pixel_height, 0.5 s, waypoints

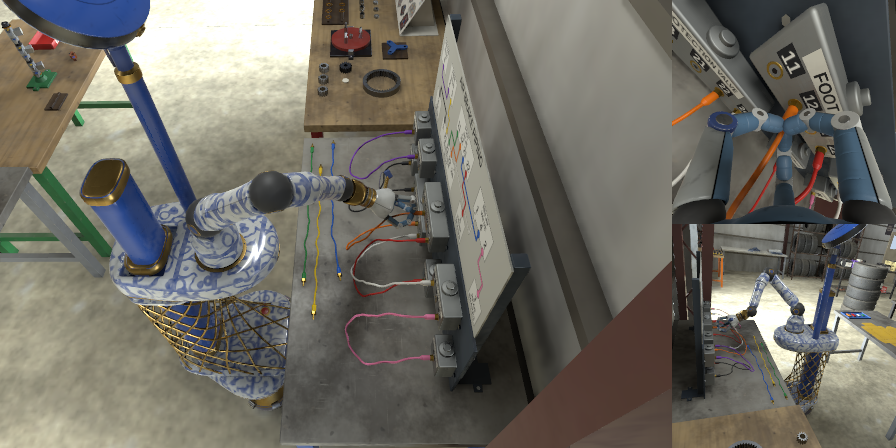R 205 1096 837, 88 47 -2, 22 -45 -87, 2, tips 0 -9 131, 7 3 128, -9 5 132. Base. Camera 1305, -2 81 59, 100 3 0

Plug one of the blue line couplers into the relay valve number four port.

R414212209500500500527t500487502i513508505m490506501 B500500500
